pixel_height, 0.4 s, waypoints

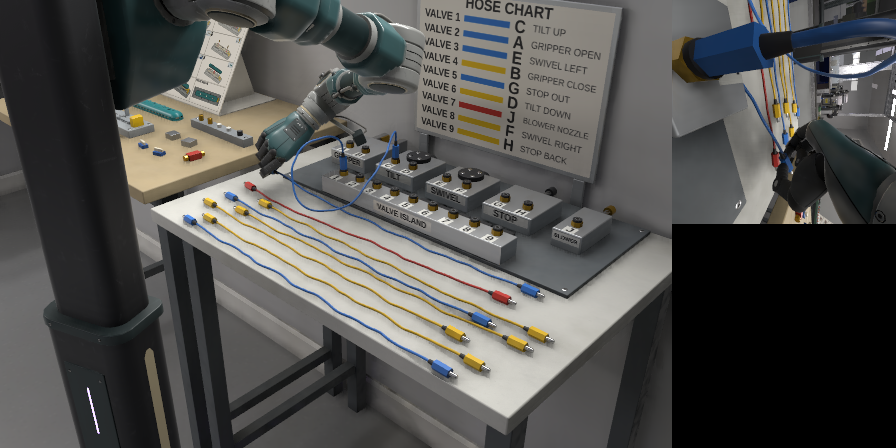R -159 565 1319, -58 76 30, -44 1 -90, 0, tips 19 35 105, 18 58 107, 7 43 64, -10 41 58, -21 40 52. Base. Camera 600, -1 46 89, 100 2 0

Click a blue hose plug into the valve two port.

R267141108495548494499t501514492i503486492m500501498r500502498l500501499 B500500500
